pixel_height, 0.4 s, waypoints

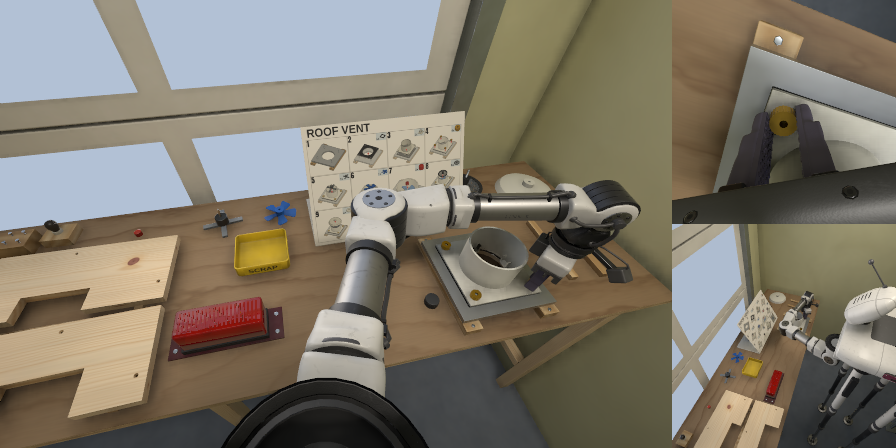R 432 544 341, 0 100 0, -72 0 -70, 21. Base. Camera 606, 0 73 68, 100 0 0

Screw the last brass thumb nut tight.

R534280061500537499492 B500500500
